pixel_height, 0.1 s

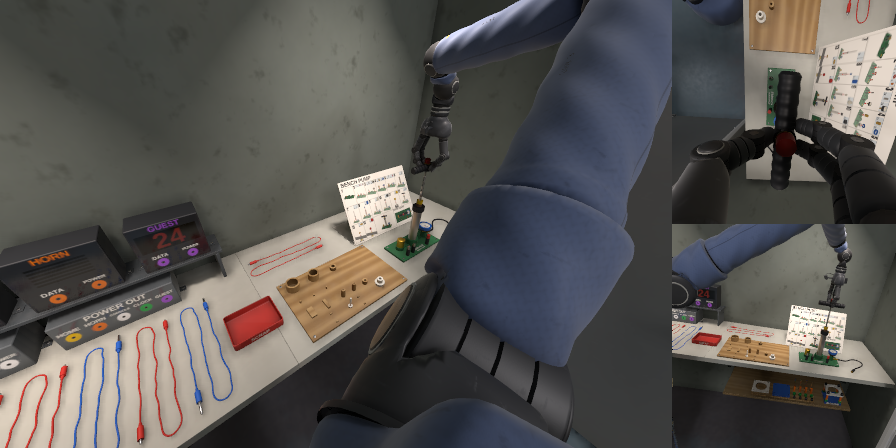R 353 322 896, -1 100 2, -59 -2 81, 21, tips 0 -22 175, 15 22 178, -15 21 177. Base. Head -57 33. Camera 701, 0 55 83, 100 0 0

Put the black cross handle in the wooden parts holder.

R427162386500500500485t500532484i500474489m500476490 B500500500
